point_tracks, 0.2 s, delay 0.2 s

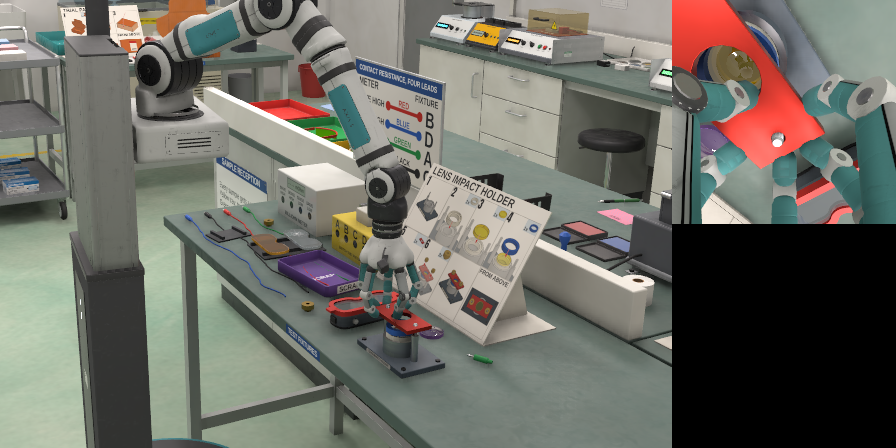R 100 163 1937, 0 96 29, -48 -26 84, 36, tips 0 -40 146, 32 -11 146, 11 16 146, -11 16 145, -34 -11 146. Base. Camera 861, 2 -95 -32
0: (386.0, 247.7, 1.902)
1: (392.7, 309.5, 1.913)
2: (377.9, 300.3, 1.960)
3: (0.000, -0.040, 0.146)
4: (0.032, -0.011, 0.146)
5: (0.011, 0.016, 0.146)
6: (-0.011, 0.016, 0.145)
7: (-0.034, -0.011, 0.146)
base: (0.000, 0.000, 0.000)

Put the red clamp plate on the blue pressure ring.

0: (385.4, 252.5, 1.905)
1: (390.5, 312.9, 1.922)
2: (379.7, 306.4, 1.957)
3: (0.000, -0.025, 0.140)
4: (0.013, -0.008, 0.138)
5: (0.012, 0.004, 0.141)
6: (-0.011, 0.005, 0.141)
7: (-0.014, -0.007, 0.138)
